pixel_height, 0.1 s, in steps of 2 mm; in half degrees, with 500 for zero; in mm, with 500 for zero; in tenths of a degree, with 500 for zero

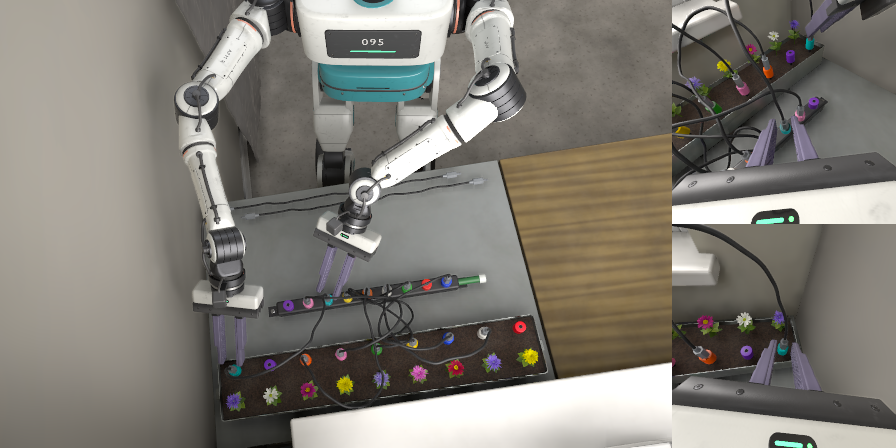R -290 1155 128, -8 70 -71, -99 1 12, 27. L -93 1193 276, -32 71 -63, -89 0 46, 27. Base. Camera 2081, -6 94 34, 100 6 0

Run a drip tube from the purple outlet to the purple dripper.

R228340483502497502500 L330279464501500499500 B500500500
